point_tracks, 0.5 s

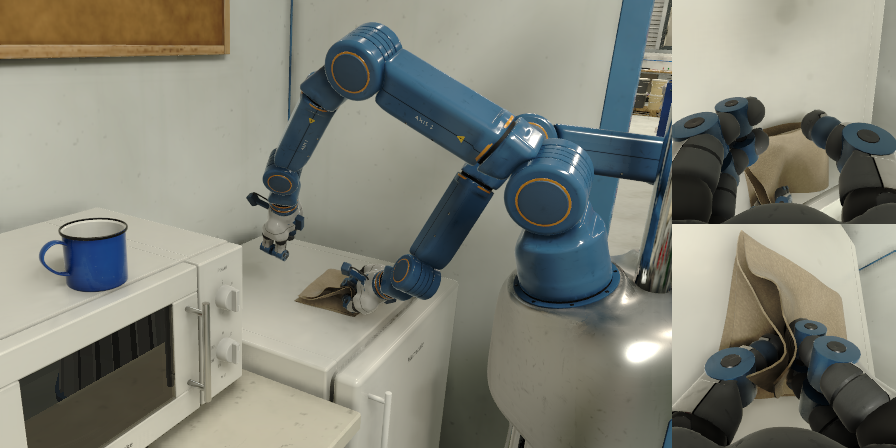R 33 150 1303, -53 24 82, 38 -79 48, 0, tips 0 -11 118, 15 12 121, -15 10 120. L -114 37 1330, -6 64 77, 46 -66 59, 26, tips 0 25 116, 15 -23 117, -15 -24 117. Camera 1426, 5 -95 -31
0: (383.6, 284.3, 1.205)
1: (348.9, 296.9, 1.298)
2: (352.3, 289.0, 1.308)
3: (0.000, -0.011, 0.118)
4: (0.015, 0.012, 0.121)
5: (-0.015, 0.010, 0.120)
10: (282.7, 203.6, 1.238)
11: (288.2, 232.9, 1.344)
12: (277.5, 247.2, 1.317)
13: (0.000, 0.025, 0.116)
14: (0.015, -0.023, 0.117)
15: (-0.015, -0.024, 0.117)

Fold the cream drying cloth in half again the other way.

0: (384.8, 282.0, 1.207)
1: (349.9, 294.8, 1.300)
2: (353.4, 286.9, 1.309)
3: (0.000, -0.014, 0.115)
4: (0.015, 0.014, 0.118)
5: (-0.015, 0.014, 0.118)
10: (282.8, 203.7, 1.239)
11: (288.3, 233.1, 1.344)
12: (277.6, 247.3, 1.317)
